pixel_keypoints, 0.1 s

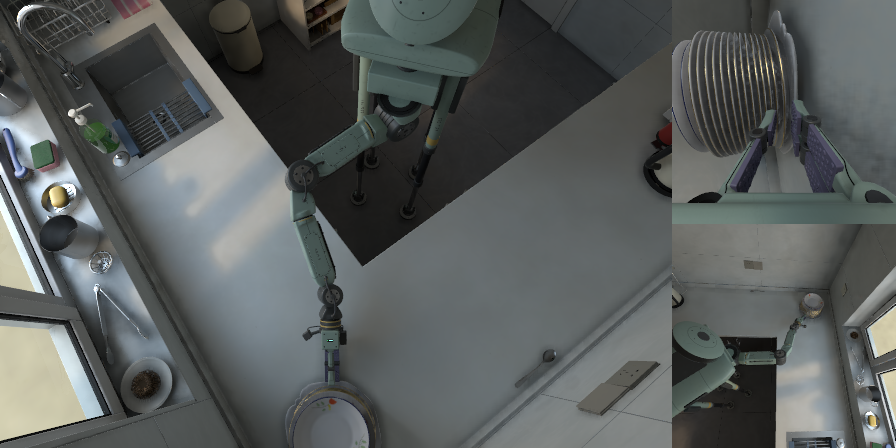R -12 458 1127, 2 100 -3, 5 3 100, 19. Base. Camera 2053, -5 -32 -95

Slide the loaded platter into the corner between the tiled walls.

R494687490494752488494744489 B500500500
